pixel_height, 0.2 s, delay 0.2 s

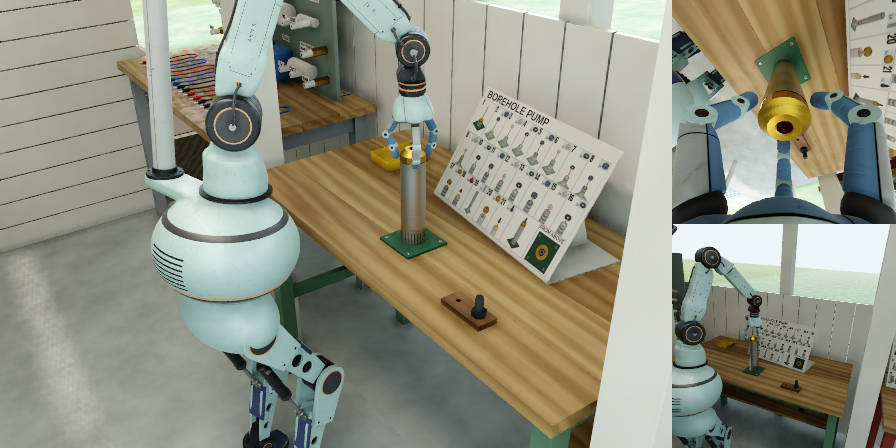R 141 647 1468, 0 100 0, 89 0 -46, 67, tips 0 -42 147, 36 21 146, -36 20 146. Base. Camera 880, -3 49 87, 100 6 0

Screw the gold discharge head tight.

R412154233500403500501t500500500i501500500m499500500
